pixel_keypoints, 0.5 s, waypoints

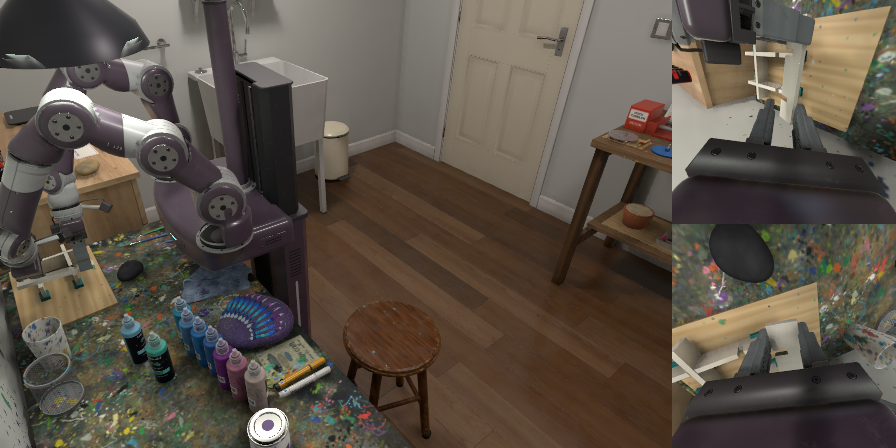R -647 100 1180, 13 94 32, 54 21 -82, 39. L -701 100 1071, -33 32 89, 33 92 -21, 28. Base. Camera 829, 0 -83 -56

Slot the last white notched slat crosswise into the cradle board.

R230457569241523535241521539 L198512563210538562206510555
